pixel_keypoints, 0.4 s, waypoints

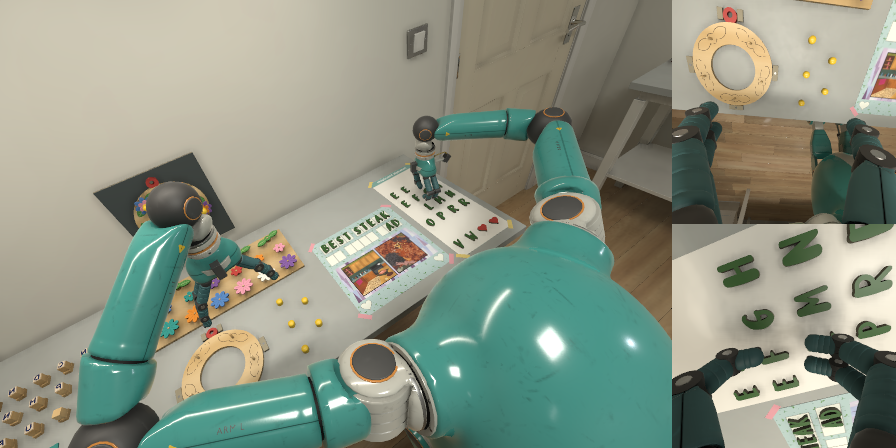R 297 -106 1034, 18 71 69, 27 63 -72, 37, tips 0 -28 130, 12 27 131, -12 26 131. L -190 139 602, 18 70 69, 82 -50 30, 126, tips 0 75 145, 12 -74 147, -12 -74 147. Base. Camera 717, -17 -70 -69

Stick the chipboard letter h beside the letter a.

R599393538593433531601443539i500500500m500500500 L376547500 B500500500
